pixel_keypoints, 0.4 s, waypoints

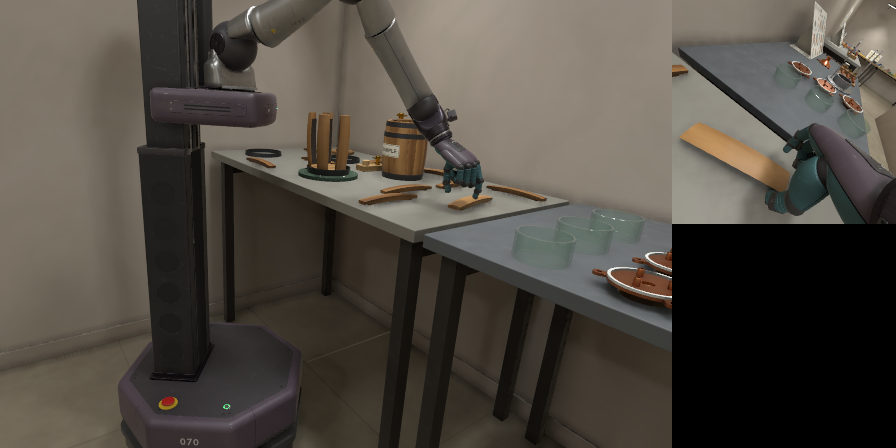R 322 -85 1106, 6 91 42, 72 25 -65, 40, tips 15 9 124, 15 85 125, 7 43 74, -10 40 66, -22 39 60. Base. Camera 1073, 6 -95 -29

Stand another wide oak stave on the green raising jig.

R625391506613455503632462508t500505500i500495500m500500500r500500499l500500500
